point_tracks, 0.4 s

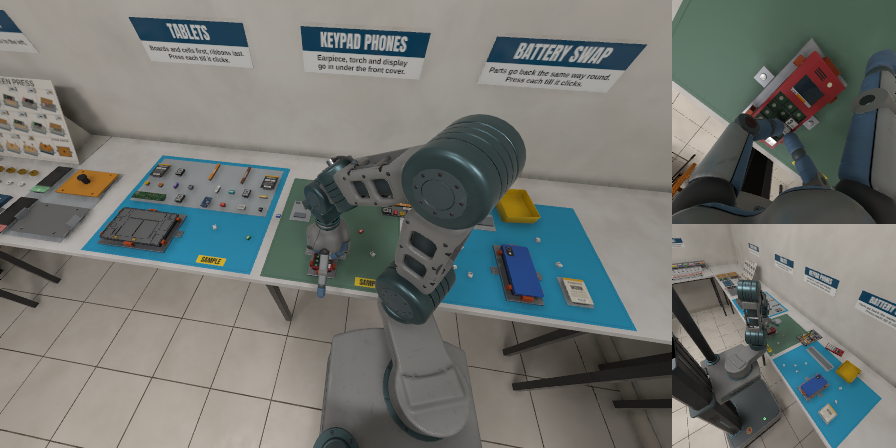R -20 87 728, 0 59 81, 99 12 -9, 6, tips 0 -13 157, 123 0 139, 0 13 157, -123 0 139. Base. Camera 692, 0 -59 -81
0: (327.1, 229.7, 0.631)
1: (323.6, 252.6, 0.729)
2: (332.6, 253.8, 0.727)
3: (0.000, -0.013, 0.157)
4: (0.123, 0.000, 0.139)
5: (0.000, 0.013, 0.157)
6: (-0.123, 0.000, 0.139)
base: (0.000, 0.000, 0.000)

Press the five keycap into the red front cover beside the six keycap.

0: (329.6, 227.2, 0.621)
1: (324.5, 250.6, 0.720)
2: (336.0, 252.1, 0.717)
3: (0.000, -0.016, 0.157)
4: (0.124, 0.000, 0.138)
5: (0.000, 0.017, 0.157)
6: (-0.124, 0.000, 0.139)
